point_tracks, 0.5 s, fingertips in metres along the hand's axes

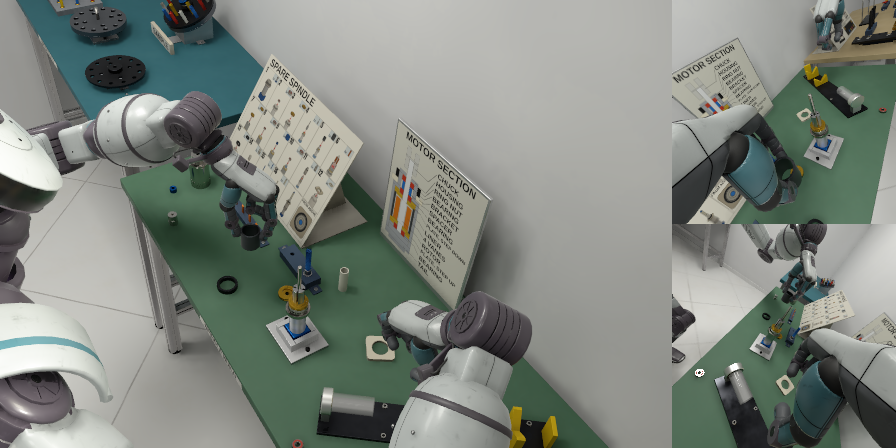R 116 232 1092, -7 71 70, -50 -63 59, 27, tips 24 25 133, 25 91 135, 9 54 93. L -171 14 1317, -9 82 57, -99 -11 1, 20, tips 21 -29 153, 23 -83 155, 9 -55 79. Base. Camera 1143, 7 -71 -70
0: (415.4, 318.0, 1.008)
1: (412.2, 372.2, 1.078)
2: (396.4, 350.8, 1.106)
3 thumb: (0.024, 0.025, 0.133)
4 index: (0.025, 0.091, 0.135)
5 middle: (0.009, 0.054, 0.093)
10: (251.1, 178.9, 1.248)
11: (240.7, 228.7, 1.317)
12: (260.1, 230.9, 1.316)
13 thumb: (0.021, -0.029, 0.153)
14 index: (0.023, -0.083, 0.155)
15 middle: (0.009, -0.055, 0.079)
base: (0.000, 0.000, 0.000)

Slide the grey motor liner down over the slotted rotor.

0: (415.6, 318.4, 1.008)
1: (412.4, 372.5, 1.078)
2: (396.4, 350.8, 1.106)
4 index: (0.024, 0.091, 0.135)
10: (294.0, 182.3, 1.141)
11: (283.2, 236.4, 1.209)
12: (296.0, 238.8, 1.207)
13 thumb: (0.023, -0.043, 0.150)
14 index: (0.025, -0.069, 0.152)
